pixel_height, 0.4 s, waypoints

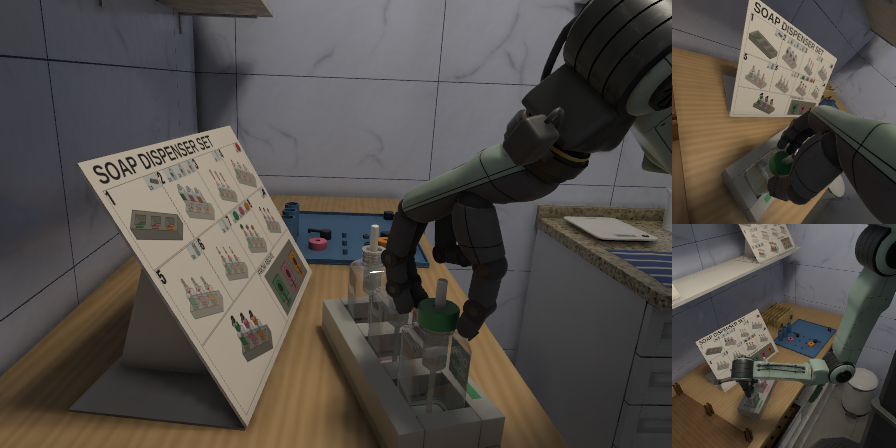R 105 200 414, 0 100 0, -62 0 78, 48, tips 19 23 148, 31 89 150, 8 90 150, -14 49 77. Base. Camera 341, 1 28 96, 100 -4 0

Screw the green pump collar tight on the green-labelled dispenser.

R438305142500433500499t500500500i500500500m500500500r500500503 B500500500
